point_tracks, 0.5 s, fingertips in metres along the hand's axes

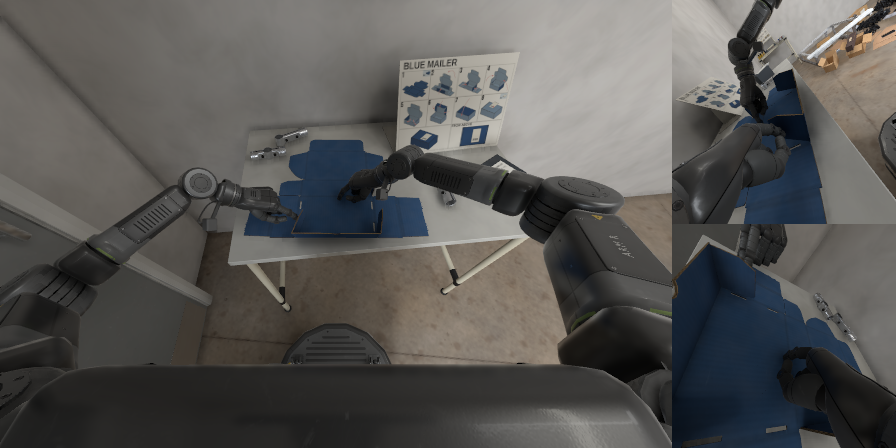R 75 -72 731, 2 55 83, -89 -38 27, 0, tips 33 78 95, 29 111 121, 6 40 64, -10 38 59, -22 37 54. L -175 -9 659, 17 49 85, -96 28 3, 0, tips 33 -78 95, 29 -109 122, 5 -40 64, -10 -38 58, -22 -38 54. Base. Head 0 55. Camera 588, 0 -54 -84
0: (360.7, 174.0, 0.631)
1: (360.8, 202.0, 0.728)
2: (355.2, 199.9, 0.734)
3 thumb: (0.033, 0.078, 0.095)
4 index: (0.029, 0.111, 0.121)
5 middle: (0.006, 0.040, 0.064)
6 ring: (-0.010, 0.038, 0.059)
7 little: (-0.022, 0.037, 0.054)
10: (256.5, 195.4, 0.557)
11: (272.4, 220.8, 0.660)
12: (278.8, 218.9, 0.659)
13 thumb: (0.033, -0.078, 0.095)
14 index: (0.029, -0.109, 0.122)
15 middle: (0.005, -0.040, 0.064)
16 ring: (-0.010, -0.038, 0.058)
17 little: (-0.022, -0.038, 0.054)
base: (0.000, 0.000, 0.000)
head: (-0.001, 0.959)

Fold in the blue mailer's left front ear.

0: (360.0, 175.6, 0.635)
1: (361.1, 203.5, 0.732)
2: (355.5, 201.4, 0.738)
3 thumb: (0.033, 0.079, 0.094)
4 index: (0.028, 0.105, 0.123)
5 middle: (0.006, 0.040, 0.065)
7 little: (-0.022, 0.037, 0.055)
10: (271.0, 201.6, 0.556)
11: (285.1, 222.3, 0.665)
12: (291.5, 221.6, 0.662)
13 thumb: (0.032, -0.078, 0.095)
14 index: (0.029, -0.113, 0.120)
